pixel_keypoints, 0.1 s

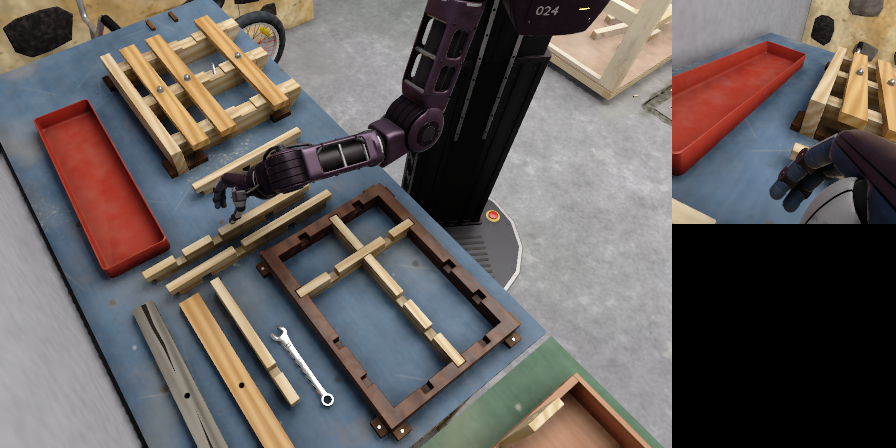R -212 -25 962, -36 71 60, -60 -67 44, 32, tips 13 17 104, 20 61 105, 5 61 105, -8 33 56, -17 33 50. Base. Camera 875, 1 -55 -84

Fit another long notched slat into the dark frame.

R406408503398494501384465504t500500500i500500500m500500501r500500499l500500500 B500500500
